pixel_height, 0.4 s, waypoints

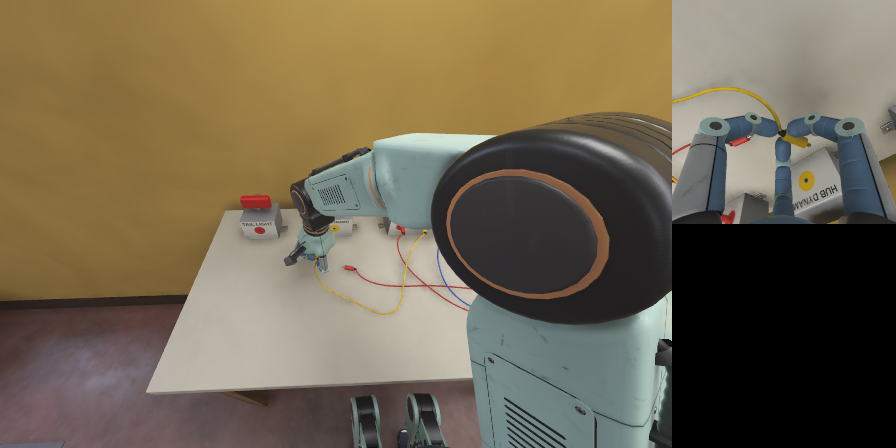R -52 527 362, -4 100 8, -38 -9 92, 13, tips 0 -15 132, 12 6 133, -13 6 133. Base. Head -2 46. Camera 582, 0 72 69, 100 0 0

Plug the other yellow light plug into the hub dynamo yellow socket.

R333249043502536500487t500502499i496498498m504499498 E500499
